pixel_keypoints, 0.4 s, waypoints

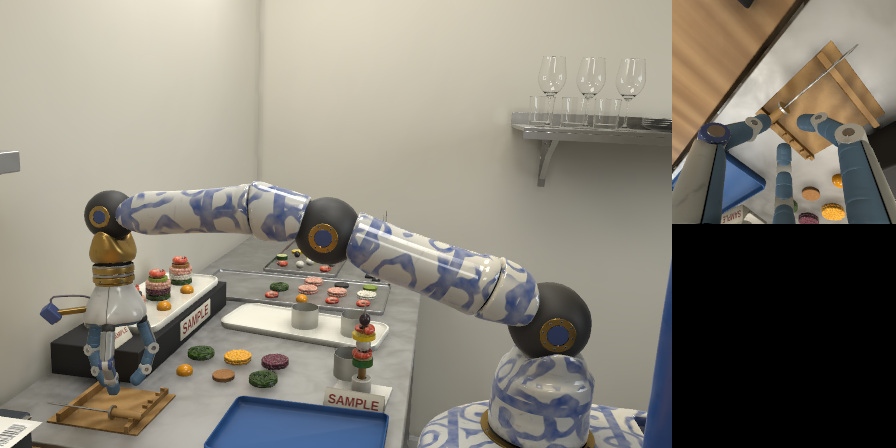R -332 237 928, 1 100 9, -8 -9 99, 34, tips 0 -25 147, 21 13 147, -22 13 147. Base. Camera 498, 4 -98 -20

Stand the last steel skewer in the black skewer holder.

R276657502275784499286762504t500500500i500500500m501500500 B500500500
